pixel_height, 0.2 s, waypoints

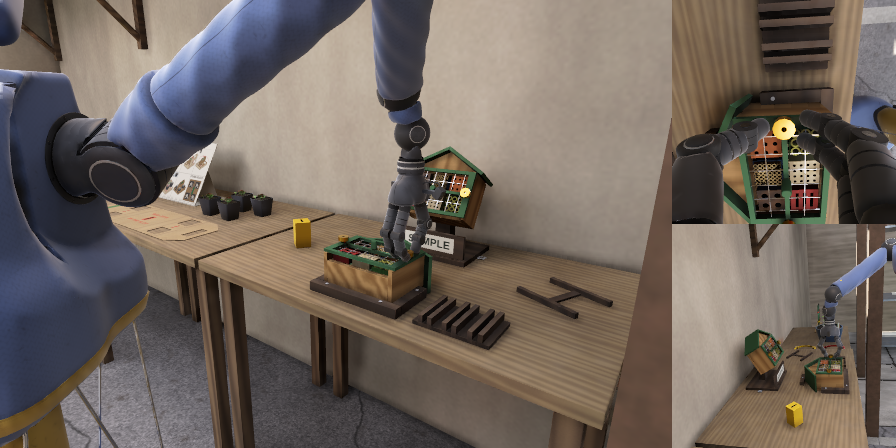R 163 347 969, 0 100 0, -72 0 -69, 34, tips 0 -29 176, 15 28 178, -15 27 178. Base. Camera 480, 0 28 96, 100 1 0

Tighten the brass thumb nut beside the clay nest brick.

R407248133501411500501t500499500i500500500m500500500 B500500500
